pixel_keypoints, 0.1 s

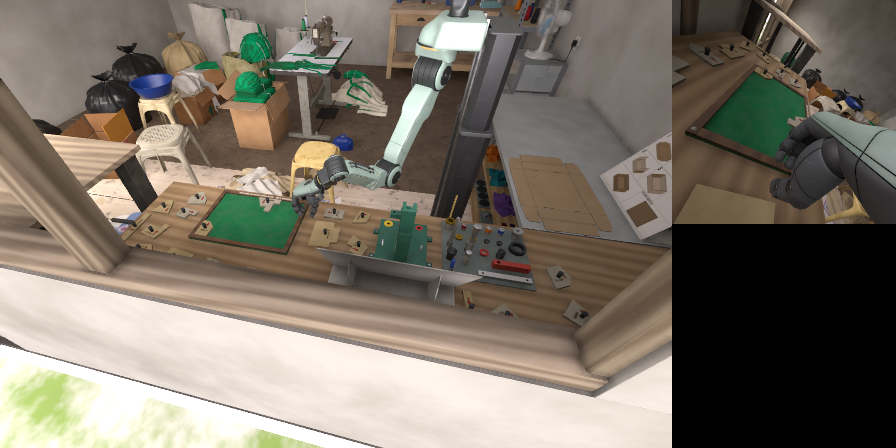R -116 -46 1203, 1 71 70, -90 -30 32, 25, tips 19 34 149, 31 78 150, 8 78 149, -13 48 80. Base. Camera 886, -2 -71 -70

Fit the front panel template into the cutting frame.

R478453480487492482473488480t500500500i500500500m500500500r500500500 B500500500
